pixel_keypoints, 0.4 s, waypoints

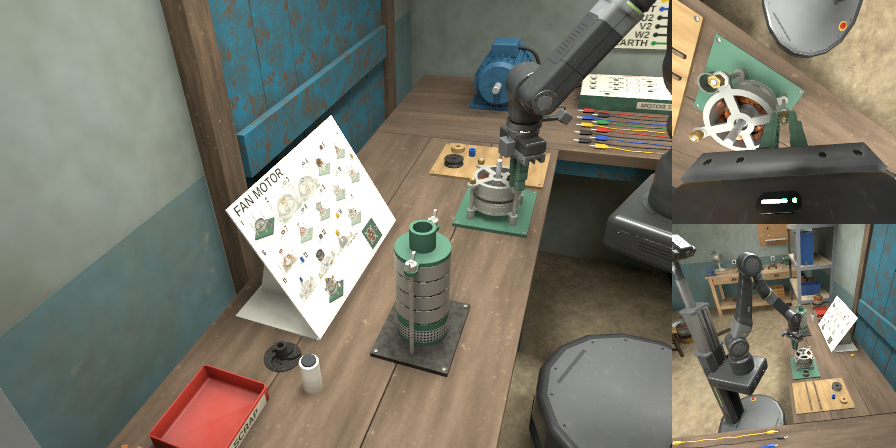R 401 -91 1158, 9 83 55, 23 52 -82, 13. Base. Camera 726, -9 -83 -56

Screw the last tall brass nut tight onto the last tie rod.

R684362500673430505684445495 B500500500
